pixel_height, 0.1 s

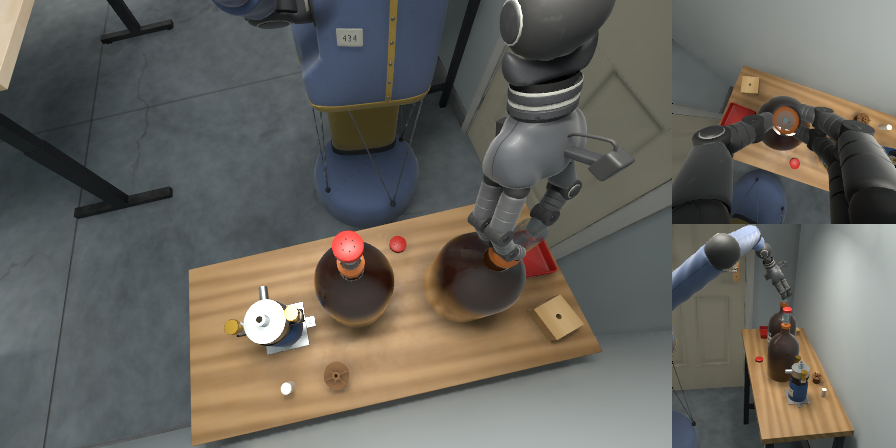R 219 411 150, 20 88 -42, -89 -2 -46, 24, tips 0 -23 176, 15 24 177, -15 22 177. Base. Camera 753, -8 92 39, 100 9 0

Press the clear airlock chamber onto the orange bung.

R517235327501499500485t500525489i500477492m500479492 B500500500
